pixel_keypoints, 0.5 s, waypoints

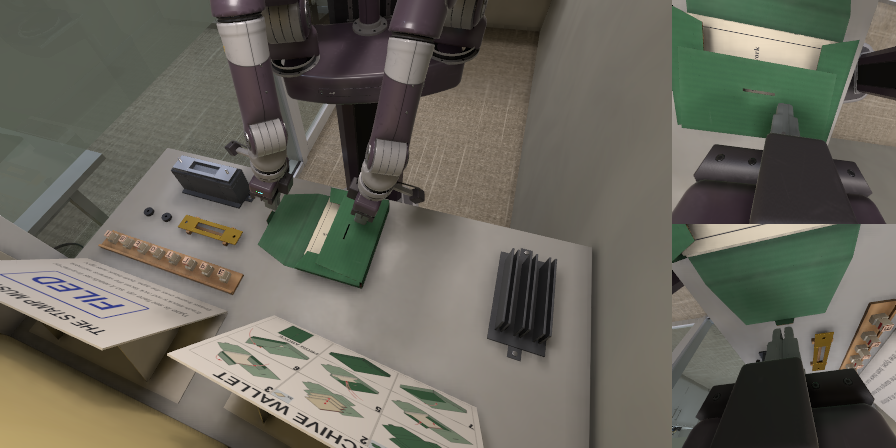R -147 -51 818, -11 47 87, -32 81 -48, 4. L 59 -14 809, -13 47 87, 36 -80 48, 0. Base. Camera 722, -11 -54 -83

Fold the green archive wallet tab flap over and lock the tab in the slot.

R450423482462470478459478482 L536446500 B500500500
